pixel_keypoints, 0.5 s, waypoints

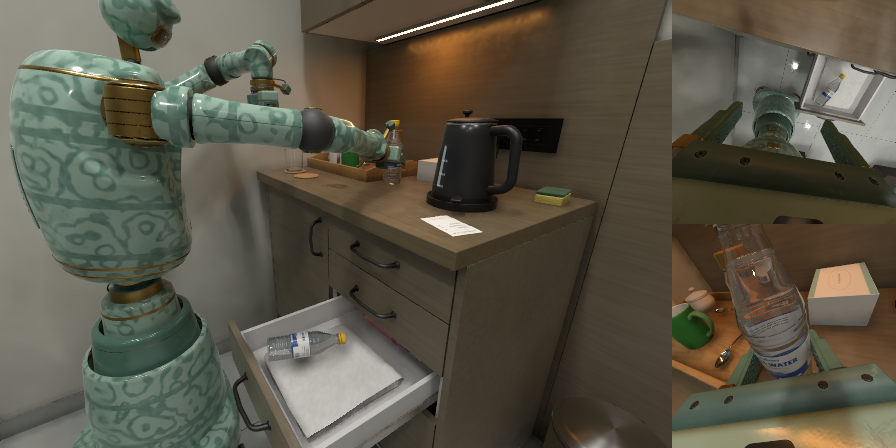R 201 -223 1081, 48 3 88, 86 17 -48, 62. L -212 -272 935, 1 94 33, 55 27 -79, 110. Camera 664, -1 -94 -33

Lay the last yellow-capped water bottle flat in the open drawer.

R544383492546395491566398495 L427303500
